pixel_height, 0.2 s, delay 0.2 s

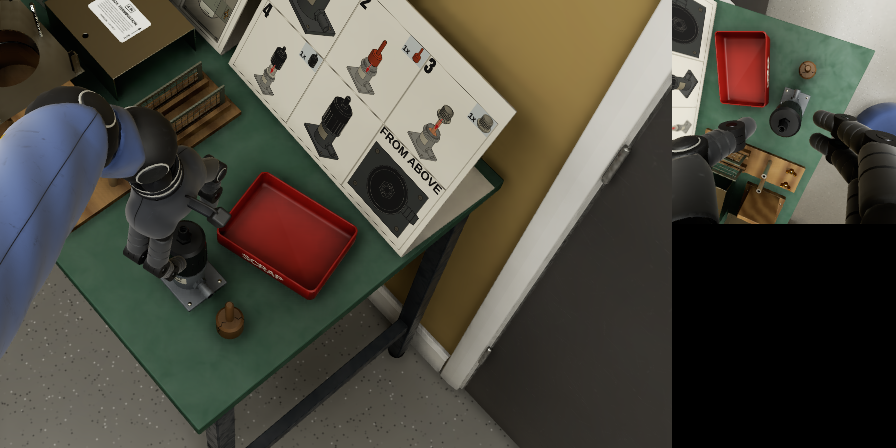R -89 1177 548, 13 98 12, -54 17 -83, 66, tips 0 -45 177, 15 44 178, -15 43 178. Base. Camera 1376, 7 90 43, 100 -8 0

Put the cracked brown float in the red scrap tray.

R197251197502411454499t500500500i500500500m500500500 B500500500
